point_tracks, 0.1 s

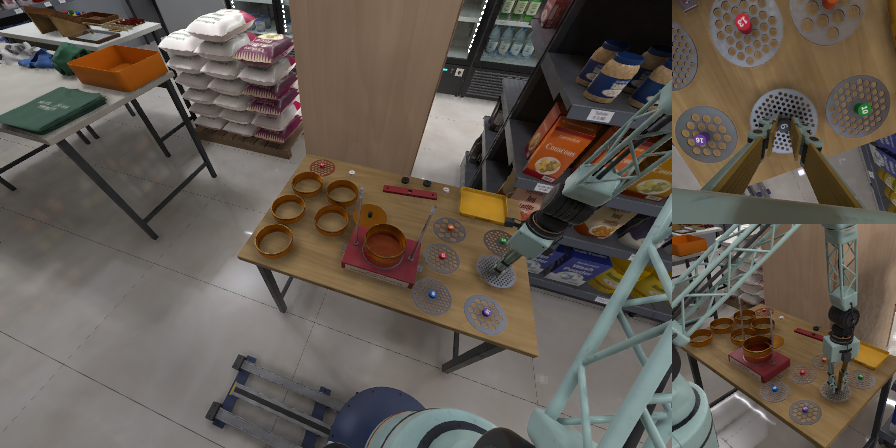R 589 156 904, 0 61 79, 76 -51 40, 24. Base. Camera 854, 0 -62 -79
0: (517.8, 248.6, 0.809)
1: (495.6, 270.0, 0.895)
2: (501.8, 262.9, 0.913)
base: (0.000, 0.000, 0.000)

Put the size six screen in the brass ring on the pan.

0: (508.7, 239.3, 0.798)
1: (487.3, 261.7, 0.884)
2: (493.4, 255.0, 0.901)
